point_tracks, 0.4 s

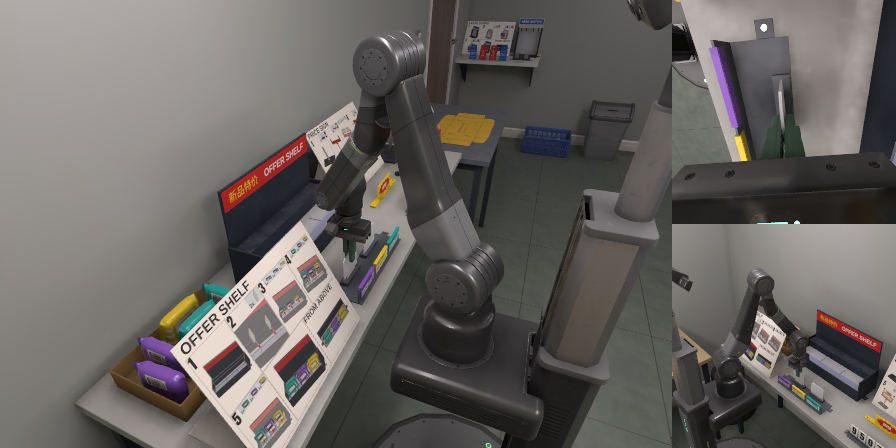R 39 92 1170, 4 84 54, -90 -20 39, 2. Base. Camera 784, -4 -84 -54
0: (347.8, 219.5, 1.106)
1: (352.6, 256.5, 1.165)
2: (345.4, 254.7, 1.174)
base: (0.000, 0.000, 0.000)

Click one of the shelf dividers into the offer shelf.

0: (343.7, 193.6, 1.068)
1: (347.4, 233.8, 1.126)
2: (342.3, 230.8, 1.139)
